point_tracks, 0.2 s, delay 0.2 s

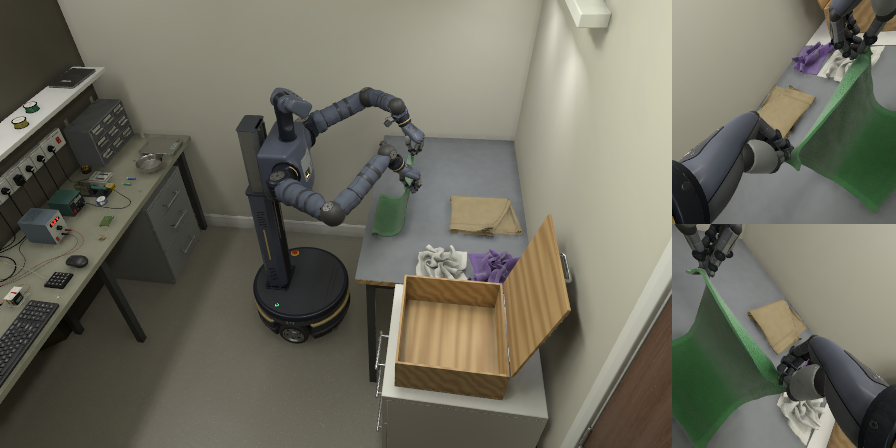R 293 -149 2029, 1 73 68, 97 -17 16, 0, tips 16 50 120, 21 63 125, 4 59 124, -13 57 122, -27 60 110. L 335 -309 2189, 1 74 68, -82 -38 42, 0, tips 13 -47 123, 22 -54 127, 3 -46 123, -13 -47 122, -27 -49 109. Base. Camera 1517, -7 -74 -67
0: (409.4, 162.4, 1.947)
1: (404.5, 186.8, 2.027)
2: (409.1, 186.0, 2.030)
3: (0.016, 0.050, 0.120)
4: (0.021, 0.063, 0.125)
5: (0.004, 0.059, 0.124)
6: (-0.013, 0.057, 0.122)
7: (-0.027, 0.060, 0.110)
10: (413.7, 129.4, 2.108)
11: (409.0, 152.2, 2.193)
12: (413.1, 153.6, 2.185)
13: (0.013, -0.047, 0.123)
14: (0.022, -0.054, 0.127)
15: (0.003, -0.046, 0.123)
16: (-0.013, -0.047, 0.122)
17: (-0.027, -0.049, 0.109)
base: (0.000, 0.000, 0.000)

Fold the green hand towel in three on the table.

0: (414.2, 165.7, 1.954)
1: (408.3, 189.9, 2.034)
2: (412.9, 189.2, 2.038)
3: (0.019, 0.072, 0.106)
4: (0.020, 0.043, 0.117)
5: (0.005, 0.052, 0.121)
6: (-0.013, 0.058, 0.122)
7: (-0.028, 0.060, 0.110)
10: (418.2, 132.6, 2.114)
11: (412.6, 155.2, 2.200)
12: (416.6, 156.7, 2.192)
13: (0.021, -0.080, 0.103)
14: (0.018, -0.026, 0.113)
15: (0.005, -0.039, 0.119)
16: (-0.013, -0.048, 0.122)
17: (-0.028, -0.048, 0.109)
